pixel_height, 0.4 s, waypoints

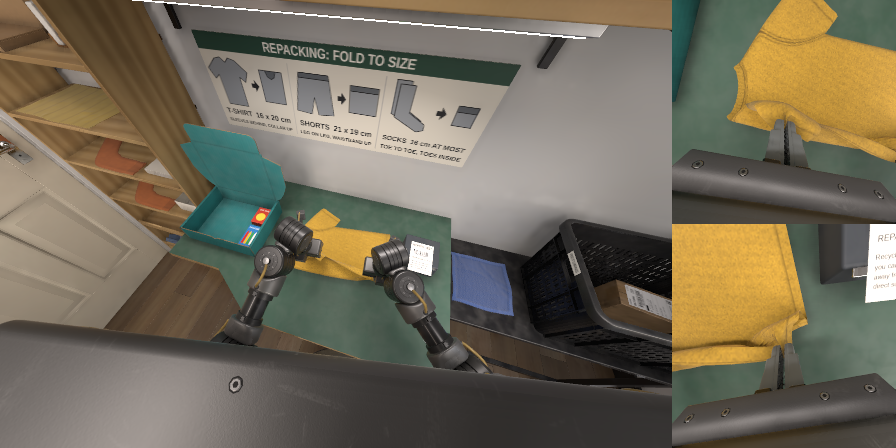R 139 707 286, 3 99 14, 98 0 -21, 5. L -92 666 357, 6 96 28, 98 0 -21, 3. Base. Head 6 54. Camera 767, 0 81 58, 100 0 0

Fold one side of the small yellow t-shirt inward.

R375275050494500501502 L310249073486500503497 B500500500 E501500
